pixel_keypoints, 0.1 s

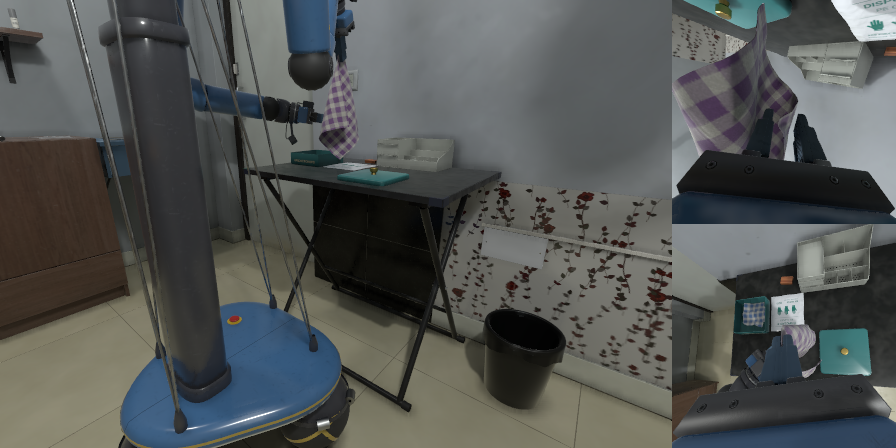R 16 -521 994, 17 58 80, 85 32 -42, 2. L -4 -351 1090, 98 15 11, -6 -31 95, 30. Base. Camera 922, 0 -95 -31

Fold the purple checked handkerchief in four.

R497185500500248502508249498 L463336500497345500498345500 B500500500
